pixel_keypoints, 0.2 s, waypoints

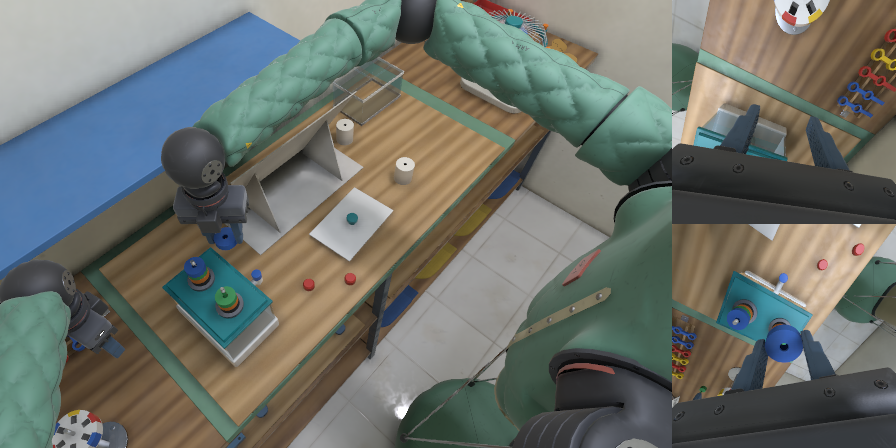R -204 22 809, 1 57 82, 100 -2 0, 40. L -418 212 790, 0 56 83, -88 -40 27, 57. Base. Camera 1021, 0 -57 -82

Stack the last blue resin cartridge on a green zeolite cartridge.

R364502504367557503394556503 L235635500253659500284689500
